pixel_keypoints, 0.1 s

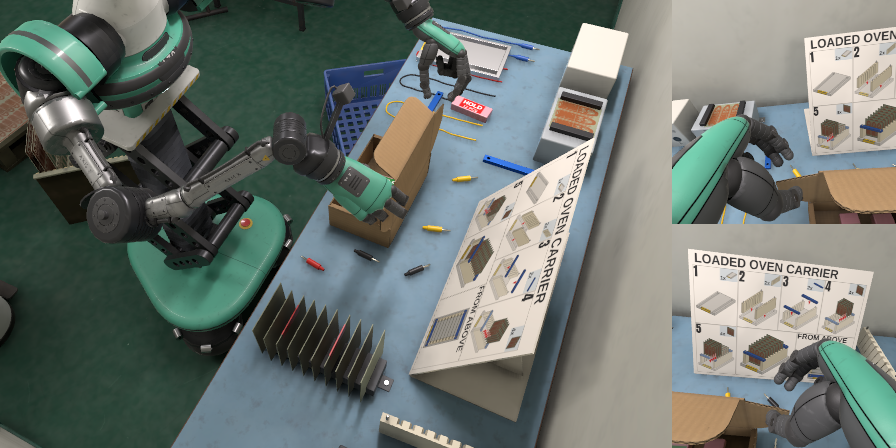R 86 -45 945, 34 19 92, 75 53 -39, 30, tips 15 24 124, 24 69 126, 6 70 126, -10 40 66, -22 39 60. L 204 -257 1082, -5 90 44, -98 -12 13, 31, tips 15 -24 125, 23 -70 125, 6 -70 125, -10 -40 66, -21 -39 60. Base. Camera 961, -3 -57 -82

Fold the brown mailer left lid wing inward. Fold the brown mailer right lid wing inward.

R528432500537448501562472499t500500500i500500500r500500501l501500501 L611209501589303501615306501t500500500m500500500r500500500l500500500 B500500500
